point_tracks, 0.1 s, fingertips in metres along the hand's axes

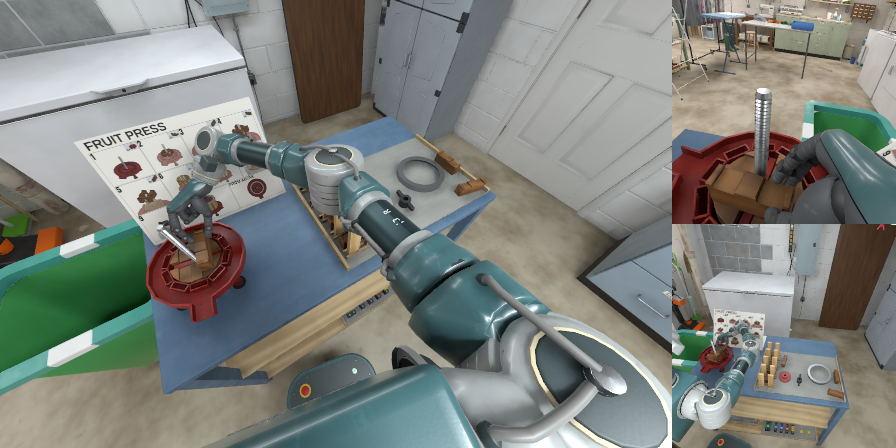R -340 28 555, 12 90 41, -91 26 -31, 20, tips 15 28 124, 23 63 125, 6 63 125, -10 43 56, -22 41 51. Base. Head -18 55. Camera 587, 0 -57 -82
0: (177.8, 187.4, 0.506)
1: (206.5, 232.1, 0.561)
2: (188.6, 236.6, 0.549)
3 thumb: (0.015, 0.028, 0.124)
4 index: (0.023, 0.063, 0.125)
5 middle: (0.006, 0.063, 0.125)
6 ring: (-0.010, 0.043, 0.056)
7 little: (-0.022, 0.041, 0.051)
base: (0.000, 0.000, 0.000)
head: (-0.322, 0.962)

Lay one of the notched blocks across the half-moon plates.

0: (179.8, 189.6, 0.516)
1: (203.2, 235.2, 0.564)
2: (191.9, 237.9, 0.556)
3 thumb: (0.017, 0.054, 0.114)
4 index: (0.021, 0.049, 0.120)
5 middle: (0.006, 0.050, 0.120)
6 ring: (-0.010, 0.043, 0.055)
7 little: (-0.021, 0.041, 0.051)
head: (-0.321, 0.961)
